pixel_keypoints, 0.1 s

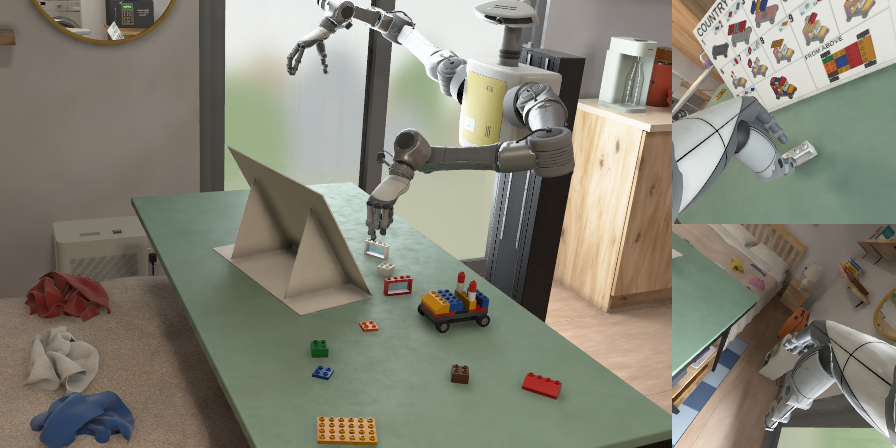R -89 -516 2603, -6 94 34, -92 8 -37, 104, tips 9 -10 133, 25 112 135, 6 113 135, -11 113 131. L 106 21 1943, -5 94 34, 56 -26 79, 14, tips 15 -29 134, 16 -72 135, 7 -47 81, -11 -43 72. Base. Camera 749, 6 -94 -34

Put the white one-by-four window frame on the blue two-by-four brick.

R474217500490271500456271500t500500500i500500500m500500500r500500500 L544454502544518504536525501t500500500i500500500m500500500r500500500 B500500500
